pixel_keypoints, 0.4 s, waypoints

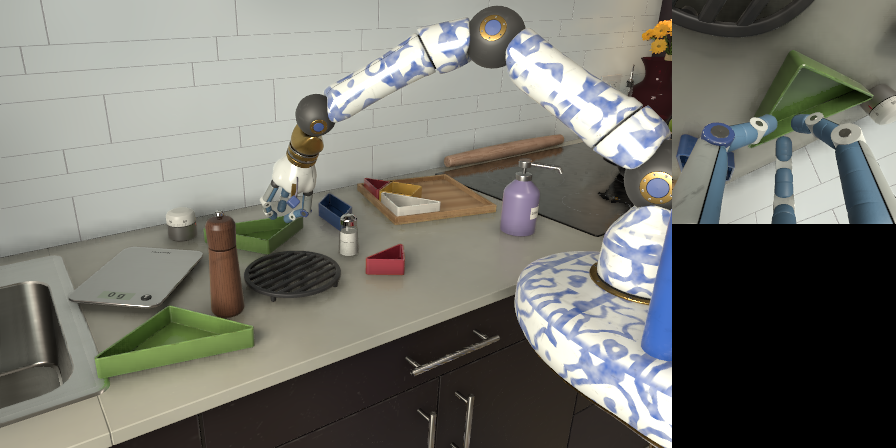R -113 -24 1182, -31 68 67, -82 -55 17, 17, tips 0 -17 146, 15 9 146, -14 8 147. Base. Camera 500, -1 -92 -38

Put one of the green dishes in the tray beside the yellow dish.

R459446517452515516436499516t500500500i500500500m501500500 B500500500
